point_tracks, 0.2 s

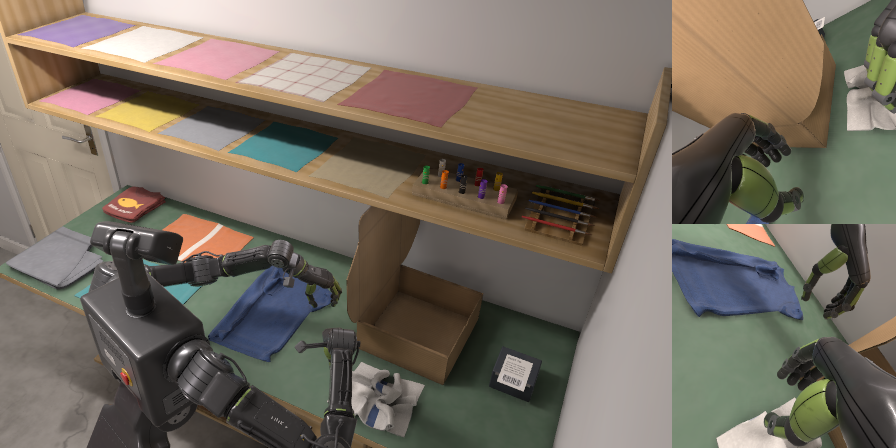R -15 379 1616, -1 78 63, -13 -63 77, 42, tips 14 19 124, 21 75 126, 4 75 125, -13 75 122, -28 77 109. L -37 241 1748, 9 82 57, -99 12 -1, 40, tips 15 -19 124, 21 -74 125, 4 -74 125, -13 -75 122, -27 -76 109. Base. Camera 1384, 0 -82 -58
0: (329.8, 329.2, 1.541)
1: (331.0, 366.1, 1.593)
2: (328.4, 348.4, 1.640)
3: (0.014, 0.019, 0.124)
4: (0.021, 0.075, 0.126)
5: (0.004, 0.075, 0.125)
6: (-0.013, 0.075, 0.122)
7: (-0.028, 0.077, 0.109)
10: (318.7, 271.7, 1.680)
11: (313.3, 303.1, 1.747)
12: (332.7, 300.7, 1.748)
13: (0.015, -0.019, 0.124)
14: (0.021, -0.074, 0.125)
15: (0.004, -0.074, 0.125)
16: (-0.013, -0.075, 0.122)
17: (-0.027, -0.076, 0.109)
base: (0.000, 0.000, 0.000)

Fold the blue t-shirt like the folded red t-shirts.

0: (327.2, 328.5, 1.547)
1: (328.6, 365.3, 1.599)
2: (325.6, 347.7, 1.646)
3: (0.015, 0.018, 0.124)
6: (-0.013, 0.076, 0.122)
10: (319.1, 271.3, 1.689)
11: (313.7, 302.6, 1.757)
12: (333.0, 300.2, 1.757)
13: (0.015, -0.020, 0.124)
14: (0.021, -0.073, 0.125)
16: (-0.013, -0.074, 0.122)
17: (-0.027, -0.077, 0.109)
